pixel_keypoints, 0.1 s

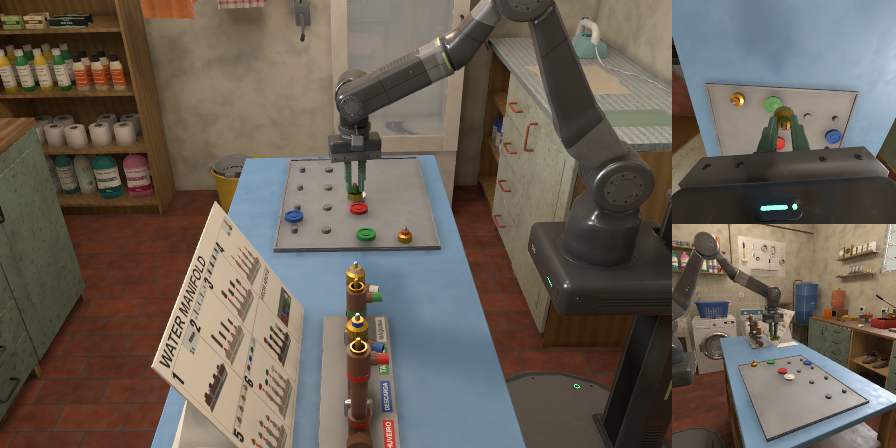R 43 -86 1332, 2 85 53, -99 9 -10, 17. Base. Camera 791, -3 -85 -52

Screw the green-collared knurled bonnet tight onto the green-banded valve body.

R518374460524448461515451461 B500500500
